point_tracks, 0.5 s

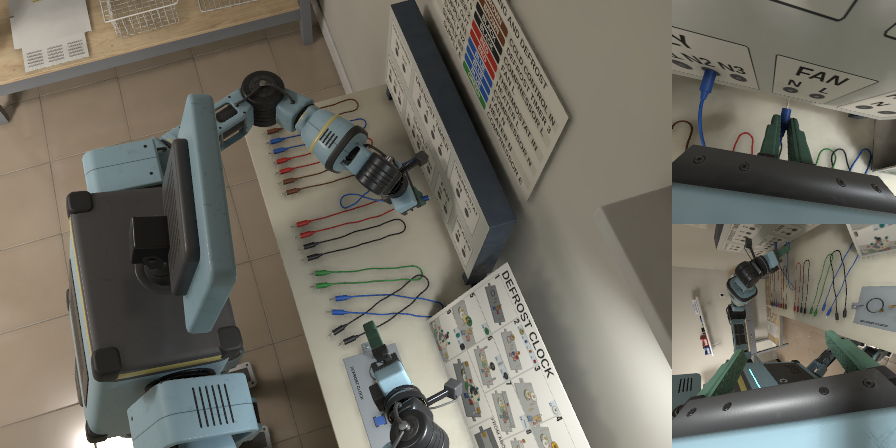R 83 225 1256, -22 -50 84, 39 74 54, 110. L 196 -60 1674, 52 23 82, 29 86 -42, 11. Base. Camera 1623, -2 -42 -91
0: (401.6, 397.4, 1.156)
1: (368.2, 325.5, 1.221)
2: (394.3, 372.8, 1.292)
10: (394.6, 184.1, 1.576)
11: (419.9, 203.4, 1.668)
12: (415.4, 192.3, 1.681)
base: (0.000, 0.000, 0.000)

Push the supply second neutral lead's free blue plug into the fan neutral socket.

0: (401.4, 397.5, 1.155)
1: (368.0, 325.5, 1.221)
2: (394.2, 372.8, 1.291)
10: (395.5, 184.5, 1.579)
11: (419.9, 201.8, 1.673)
12: (417.0, 194.7, 1.682)
